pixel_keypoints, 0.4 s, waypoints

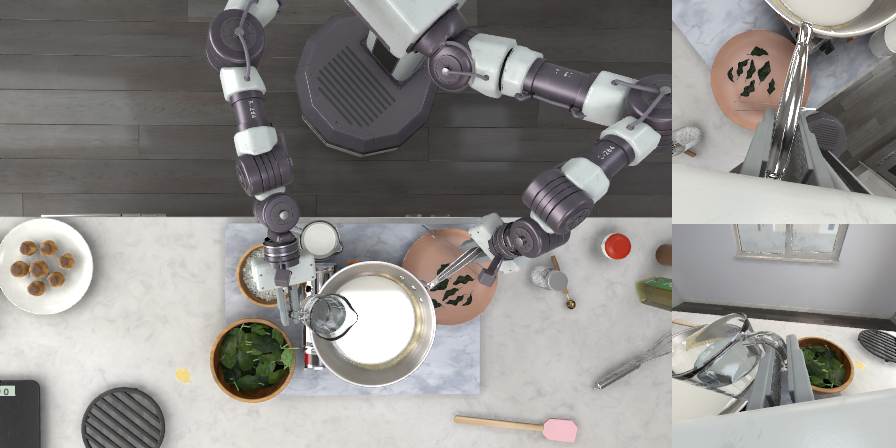R -86 193 977, 9 96 27, -94 18 -31, 9. L 274 60 1067, -29 20 93, -65 -75 -4, 23. Camera 1228, 4 2 -100

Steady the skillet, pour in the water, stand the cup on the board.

R447561499460647496450651499 L664527500627536500632547500
